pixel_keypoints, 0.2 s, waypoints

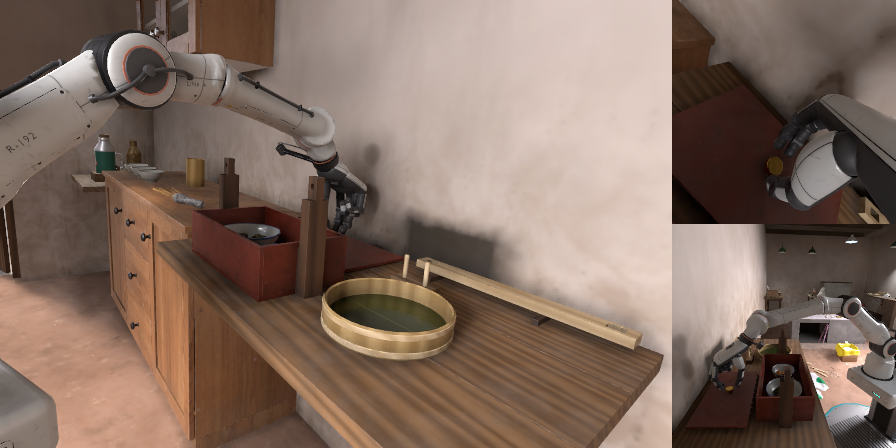R -8 12 1058, -7 97 22, 59 -14 80, 41, tips 21 35 176, 34 98 178, 9 98 178, -14 57 94, -30 56 85. Base. Camera 307, 8 -97 -22

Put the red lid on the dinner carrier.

R498451502487518500503512506t500499500i500501500m500501500r500500500l500500500 B500500500
